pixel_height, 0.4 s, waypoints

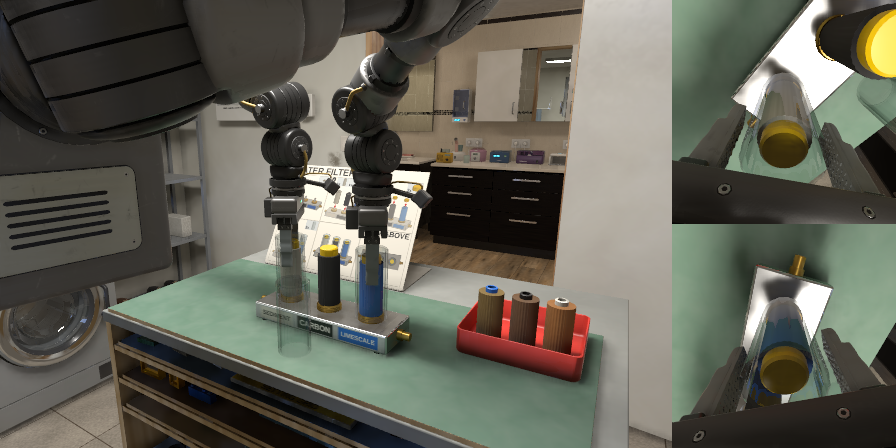R 61 265 756, 0 100 0, -6 0 -100, 68. L -92 264 852, 0 100 0, -6 0 -100, 68. Base. Camera 402, 0 23 97, 100 1 0

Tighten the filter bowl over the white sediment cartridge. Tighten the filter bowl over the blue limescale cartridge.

R370269138500395500500 L289254138500395500500 B500500500
